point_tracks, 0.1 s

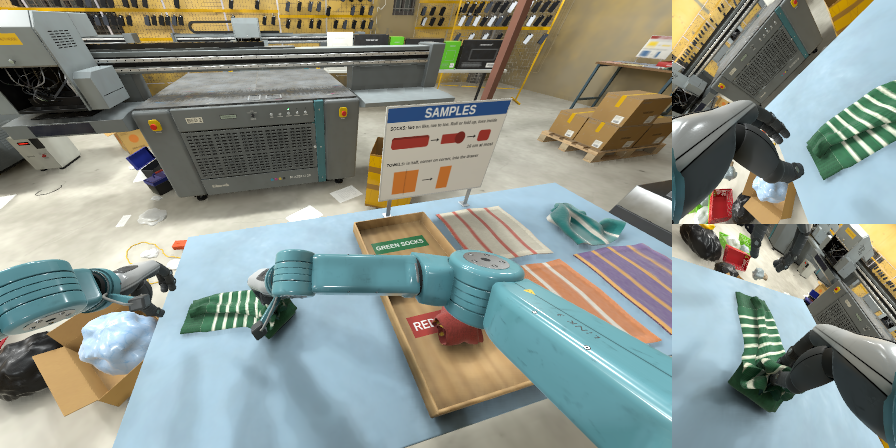R -152 188 526, 1 74 67, -77 -42 48, 0, tips 16 38 125, 22 52 126, 4 47 124. L -372 161 484, 0 74 67, 22 65 -72, 45, tips 15 -17 124, 21 -76 125, 4 -77 125. Base. Head 0 42. Camera 1384, 0 -74 -67
0: (257.9, 272.6, 0.445)
1: (272.8, 305.5, 0.521)
2: (267.5, 300.5, 0.530)
3: (0.016, 0.038, 0.125)
4: (0.022, 0.052, 0.126)
5: (0.004, 0.047, 0.124)
10: (128.5, 263.1, 0.404)
11: (157.6, 311.7, 0.461)
12: (167.8, 284.8, 0.508)
13: (0.015, -0.017, 0.124)
14: (0.021, -0.076, 0.125)
15: (0.004, -0.077, 0.125)
base: (0.000, 0.000, 0.000)
head: (-0.001, 0.735)

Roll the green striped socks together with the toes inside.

0: (253.3, 269.3, 0.456)
1: (268.8, 301.8, 0.532)
2: (263.2, 297.3, 0.541)
3: (0.020, 0.075, 0.105)
4: (0.018, 0.025, 0.112)
5: (0.005, 0.039, 0.119)
14: (0.021, -0.077, 0.126)
head: (0.001, 0.733)
